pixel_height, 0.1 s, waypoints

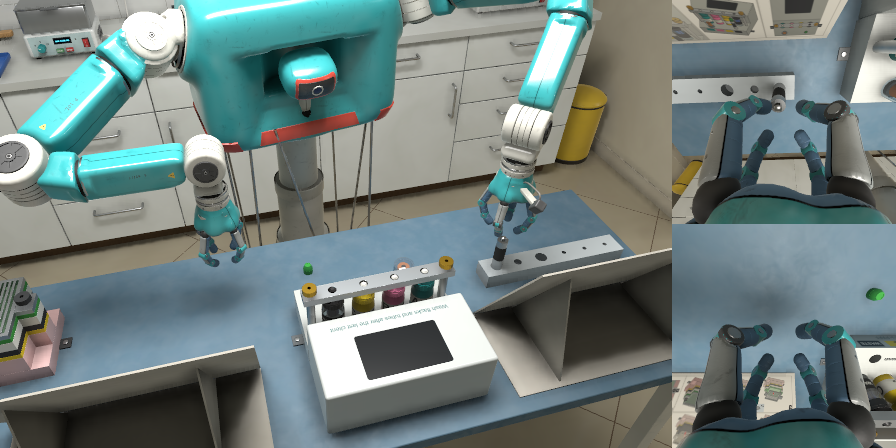R -231 708 745, 0 100 0, 86 0 -51, 38, tips 0 -26 123, 26 0 123, 0 26 123, -26 0 123. L 316 684 791, 0 100 -2, -54 -2 -84, 40, tips 0 26 123, 27 0 123, 0 -27 123, -27 0 123. Base. Camera 838, -1 65 76, 100 2 0

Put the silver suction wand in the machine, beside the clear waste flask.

R223252131501500500501t500500500i500500500m500500500r500500500 L505226145502496499501t500500500i500500500m500500500r500500500 B499500500
